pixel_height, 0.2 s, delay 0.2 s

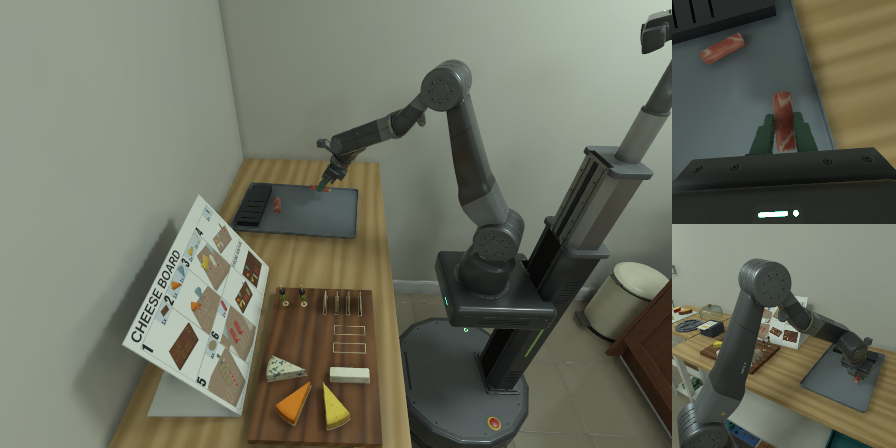R -38 723 1103, -49 86 13, 26 0 97, 23. Base. Camera 782, 1 63 77, 100 -2 0

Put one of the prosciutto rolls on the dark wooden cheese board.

R324198077500495500497 B500500500
